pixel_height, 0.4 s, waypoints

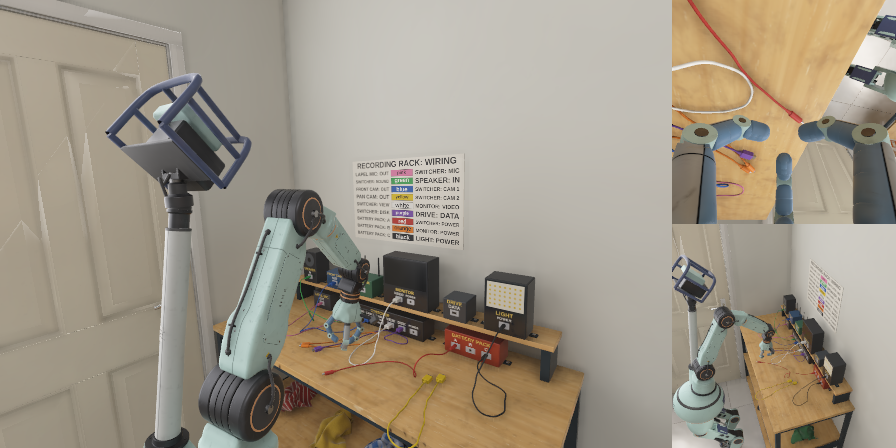R -4 532 986, -18 98 2, -84 -14 -53, 34, tips 0 -25 133, 21 13 133, -22 13 133. Base. Camera 628, -1 15 99, 100 5 0

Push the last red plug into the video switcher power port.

R328359046501470496501t500499500i501501500m500500500
